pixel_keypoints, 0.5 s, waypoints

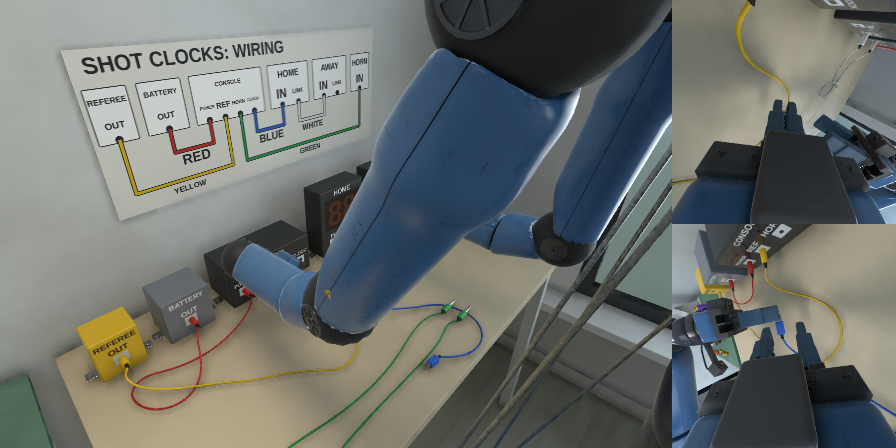R 4 94 898, -69 70 19, 54 32 78, 34. L -67 147 898, 50 36 79, 47 -88 10, 7. Base. Camera 640, -3 -87 -49

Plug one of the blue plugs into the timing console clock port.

R523542487480590483493597484 L437571503472585501468596502 B500500500
